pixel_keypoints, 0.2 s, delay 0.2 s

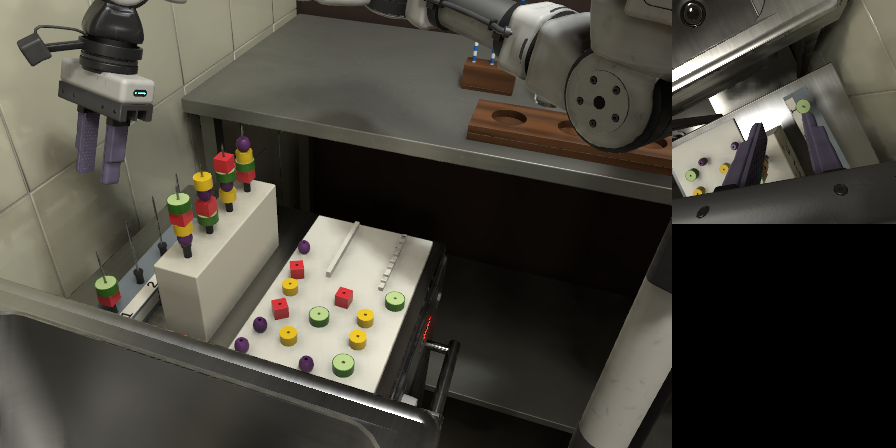R -291 -69 729, -23 92 31, -83 -35 44, 36. Base. Camera 664, 1 -81 -59

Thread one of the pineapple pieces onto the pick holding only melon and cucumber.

R351268487356427486321408483 B500500500
